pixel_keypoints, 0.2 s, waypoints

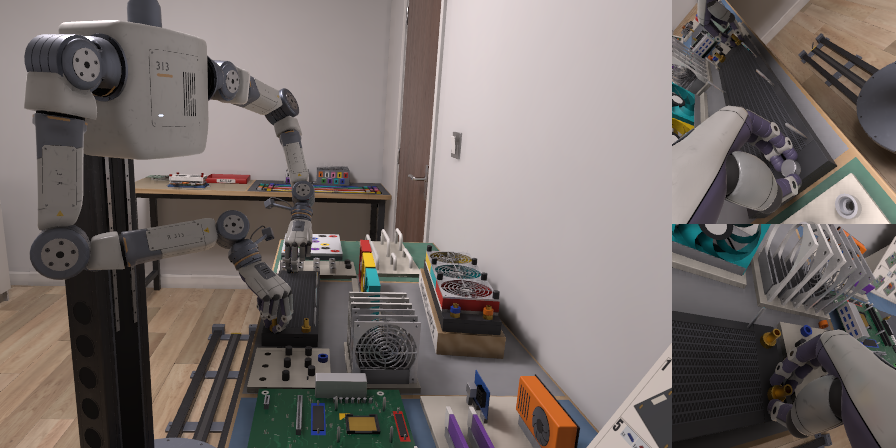R -133 214 1074, -3 97 23, 85 14 -51, 11, tips 14 33 124, 24 60 125, 5 59 125, -10 41 57, -22 41 52. L -125 126 1459, -2 97 23, 7 -22 97, 11, tips 16 -34 124, 24 -61 125, 5 -59 125, -10 -41 57, -22 -41 52. Base. Camera 1299, 3 -97 -22

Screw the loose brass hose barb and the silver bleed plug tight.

R438568500434646497441649502t504520493i498489496m501491496r499501499l500500500 L457503499457561495455564503t500482494i498510497m500509496r499499499l500500500 B500500500
